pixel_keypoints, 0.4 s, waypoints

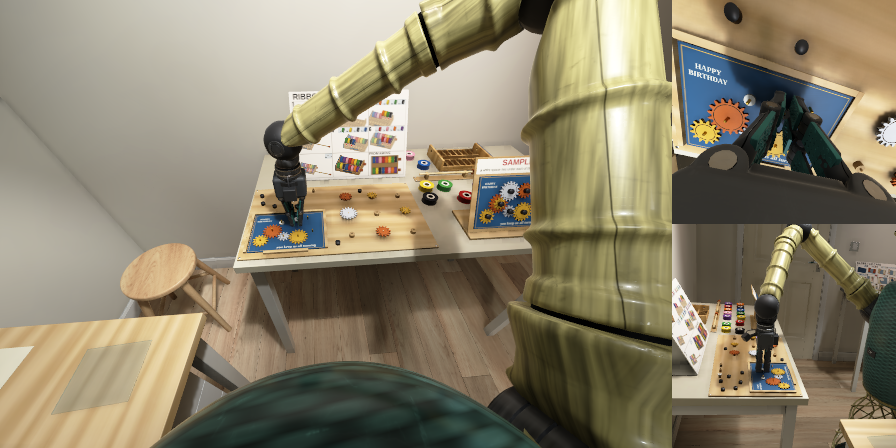R -118 -22 687, 0 72 70, 100 -7 6, 9. Camera 1300, 0 -71 -70

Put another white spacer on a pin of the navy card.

R454439507457491507463490506
